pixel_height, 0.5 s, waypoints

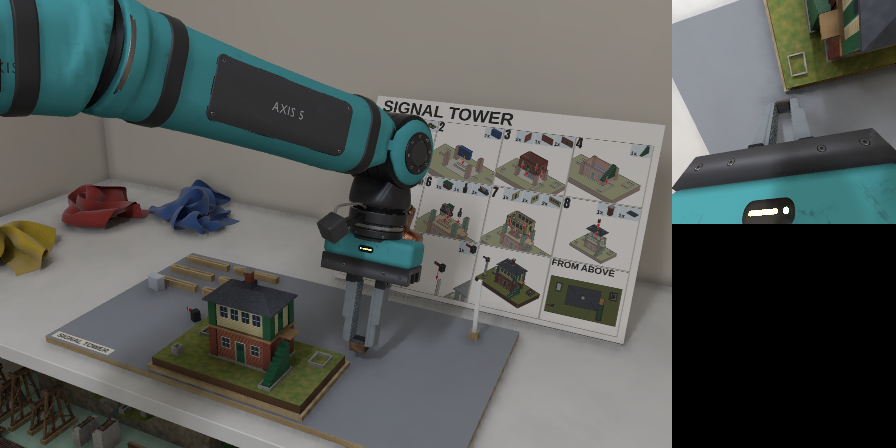R 38 407 683, -12 97 -23, -89 0 45, 19. Camera 450, 1 36 93, 100 -2 0

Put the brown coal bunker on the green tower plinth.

R338322069500604500492
